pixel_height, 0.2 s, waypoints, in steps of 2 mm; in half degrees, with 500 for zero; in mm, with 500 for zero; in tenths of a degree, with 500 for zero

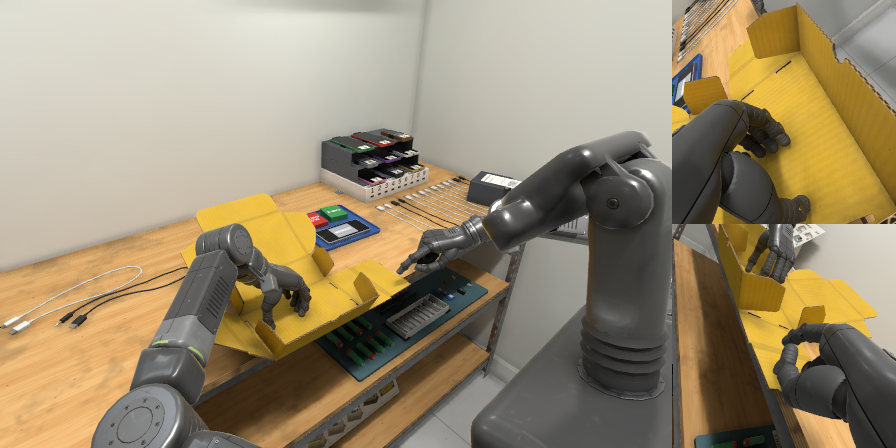R 212 537 767, -40 92 -4, -91 -40 -13, 0, tips 32 78 95, 28 110 121, 5 40 64, -10 38 59, -22 37 55. L -86 547 626, -1 100 0, -75 0 -66, 53, tips 15 -13 124, 21 -81 125, 4 -82 125, -12 -84 122, -27 -82 111. Base. Camera 1384, 1 47 88, 100 -3 0

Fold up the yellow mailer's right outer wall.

R426292410498513510500t501500499m500500500r500500500l500501499 L284323410496500502502t500501501i500499501m500499501r500500500l499496498 B501500500
